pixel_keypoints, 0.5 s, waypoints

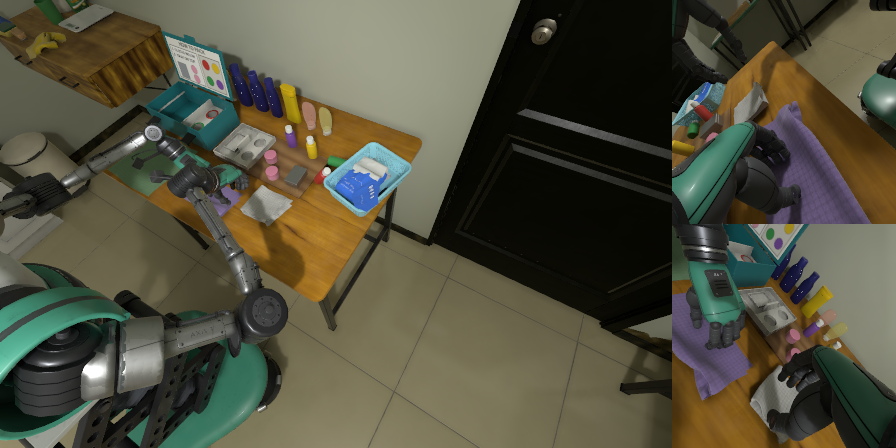R -302 -87 890, 8 50 86, 19 -85 48, 39, tips 15 20 124, 21 74 126, 4 73 125, -13 74 121, -27 76 109. L -438 -115 1038, 7 51 86, -85 -42 32, 36, tips 15 -21 125, 21 -73 126, 4 -72 125, -12 -72 121, -28 -75 109. Base. Camera 1528, -7 -51 -86

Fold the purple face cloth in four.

R378412500390468498398439502t500499500r500500500l500500500 L353414506366446504375453507t500501499i501501499m500500500r500501500l500500500 B500500500
